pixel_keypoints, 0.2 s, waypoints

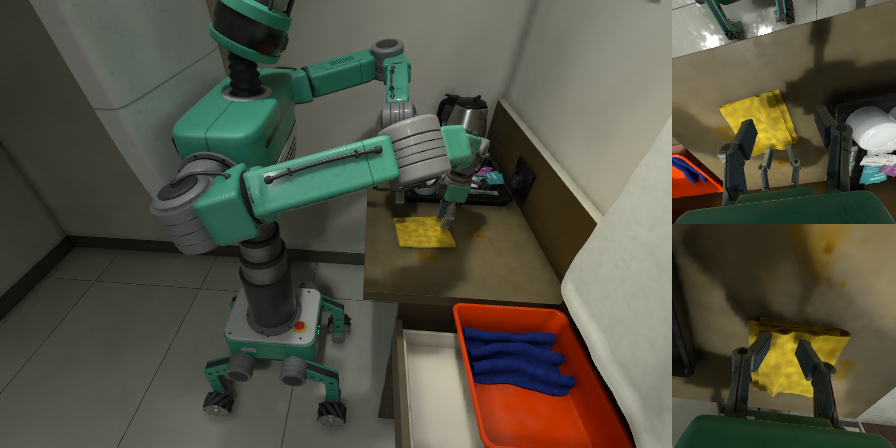R 306 -13 937, -8 77 63, -9 63 -77, 32. L 180 -90 936, 14 77 62, 9 -64 77, 70. Base. Camera 1400, -1 -77 -64

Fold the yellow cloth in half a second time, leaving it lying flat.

R619444503604488503607505503 L561394501561438501563465501 B501500500
